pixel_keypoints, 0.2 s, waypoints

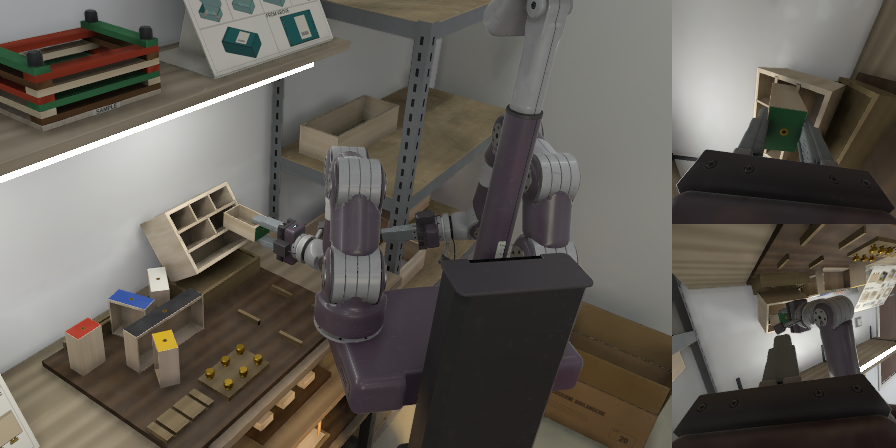R 123 27 1605, -98 12 13, -5 50 -86, 0. L -189 11 1626, -84 -34 43, -8 86 51, 40. Base. Camera 1042, 8 -86 -51

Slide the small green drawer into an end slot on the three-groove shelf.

R599506500549511502550519498 L456528504417513501418491508 B500500500
